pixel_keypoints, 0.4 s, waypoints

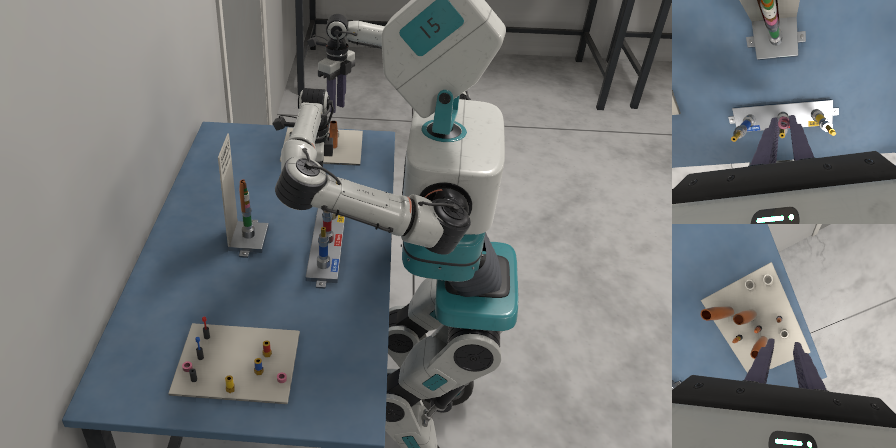R 1 -373 2158, -1 78 62, 60 -49 63, 36. L -54 -75 1725, -1 79 62, 2 -62 79, 20. Base. Camera 2008, 1 -78 -62

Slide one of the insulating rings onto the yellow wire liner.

R500270500494328500505318500 L493361529492415525492425530 B500500500
